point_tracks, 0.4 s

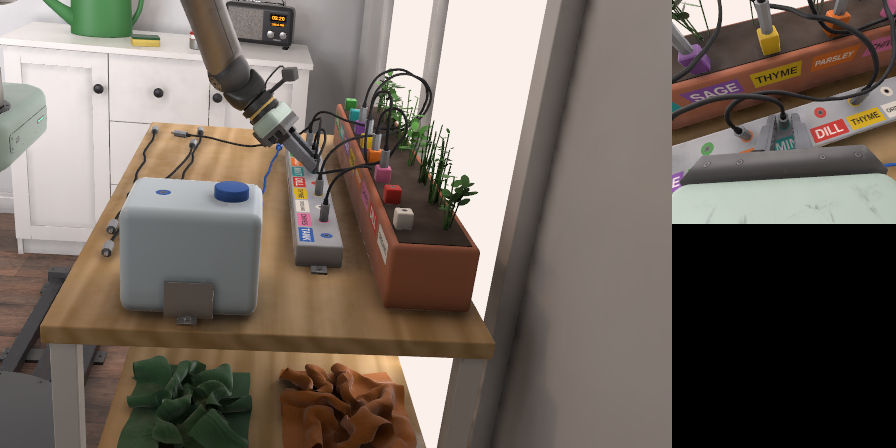R -46 -117 1385, 67 72 16, -16 35 -92, 21. Base. Camera 470, 10 -92 -37
0: (266.5, 112.9, 1.366)
1: (312.4, 157.6, 1.404)
2: (308.4, 163.5, 1.366)
base: (0.000, 0.000, 0.000)

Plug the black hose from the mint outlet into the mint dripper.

0: (264.7, 110.2, 1.365)
1: (310.9, 154.6, 1.406)
2: (306.2, 161.4, 1.363)
